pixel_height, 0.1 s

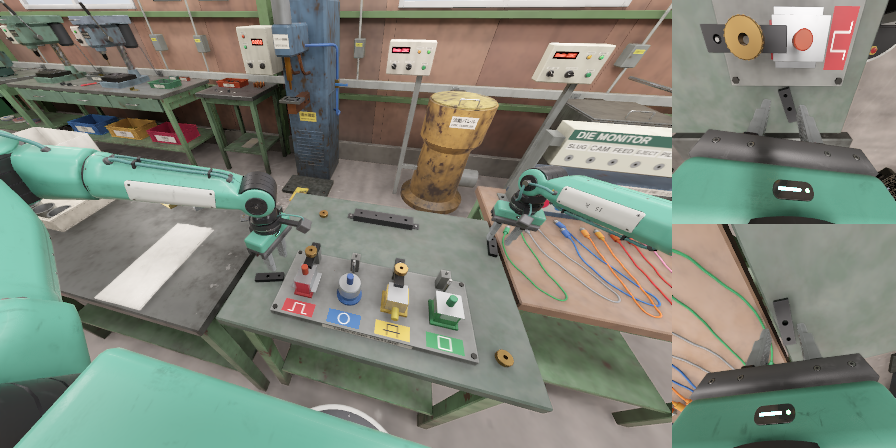R 507 513 475, -1 100 0, -92 -1 40, 40. L -155 472 363, 0 100 0, -40 0 -91, 40. Base. Camera 558, 0 69 73, 100 0 0

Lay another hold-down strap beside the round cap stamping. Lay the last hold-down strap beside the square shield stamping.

R498238044500500500500 L273262072500482500500 B500500500
